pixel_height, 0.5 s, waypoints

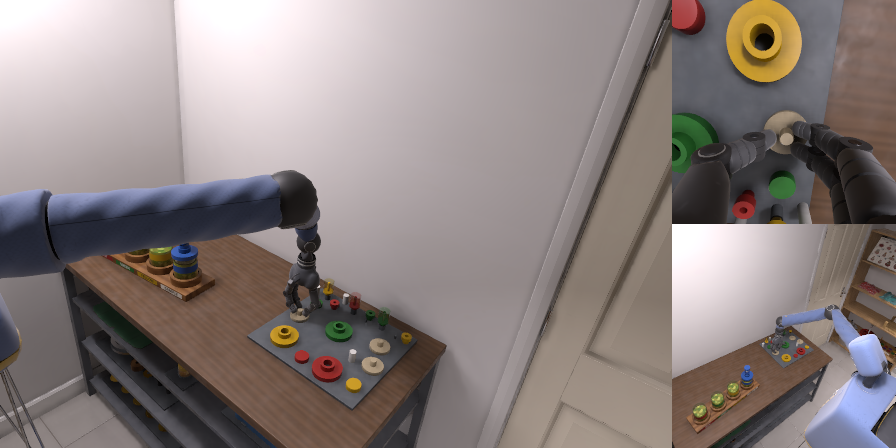R -29 903 1180, -3 100 1, -81 -2 59, 19, tips 0 -21 176, 15 20 178, -15 20 178. Base. Camera 951, 4 44 90, 99 -10 0

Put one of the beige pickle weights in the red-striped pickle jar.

R300308046500500500481t500506500i500492500m500492500 B500500500
